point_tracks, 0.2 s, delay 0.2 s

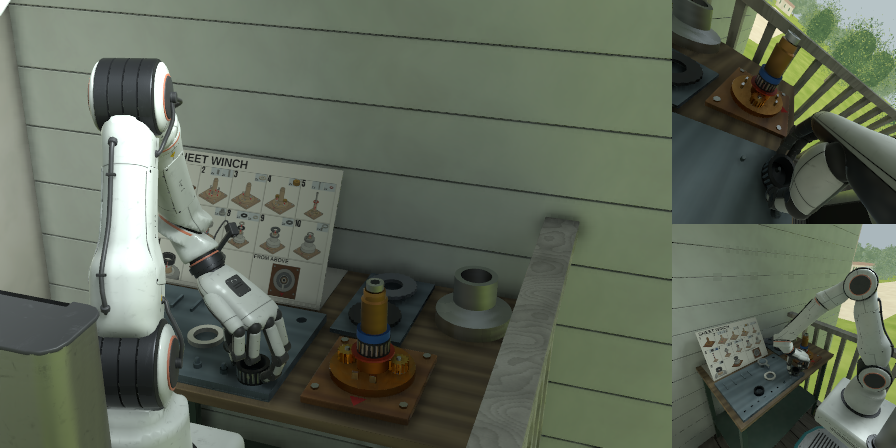R -150 254 1616, -1 91 42, 83 24 -51, 54, tips 22 27 176, 34 102 178, 9 103 178, -14 57 90, -30 57 81. Base. Camera 952, 1 -91 -42
0: (250.9, 305.1, 1.566)
1: (237.3, 355.8, 1.635)
2: (269.0, 368.8, 1.597)
3: (0.022, 0.027, 0.176)
4: (0.034, 0.102, 0.178)
5: (0.009, 0.103, 0.178)
6: (-0.014, 0.057, 0.090)
7: (-0.030, 0.057, 0.081)
base: (0.000, 0.000, 0.000)

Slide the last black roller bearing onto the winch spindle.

0: (251.3, 294.4, 1.557)
1: (240.8, 347.1, 1.622)
2: (266.2, 357.4, 1.592)
3: (0.022, 0.046, 0.173)
4: (0.033, 0.093, 0.177)
5: (0.008, 0.092, 0.175)
6: (-0.014, 0.058, 0.084)
7: (-0.030, 0.058, 0.076)
